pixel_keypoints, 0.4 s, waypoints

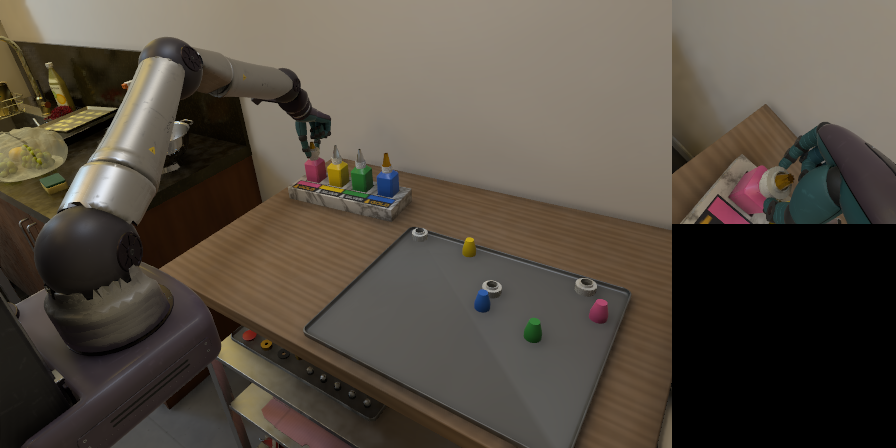R -62 -204 1281, 13 85 52, 41 -52 75, 22, tips 16 20 124, 16 70 125, 7 45 64, -10 42 57, -22 41 52. Base. Camera 627, -11 -84 -53

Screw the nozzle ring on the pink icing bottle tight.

R470323500474391503479383497t482507500i518493500m500499503r500500503l501500502 B500500500
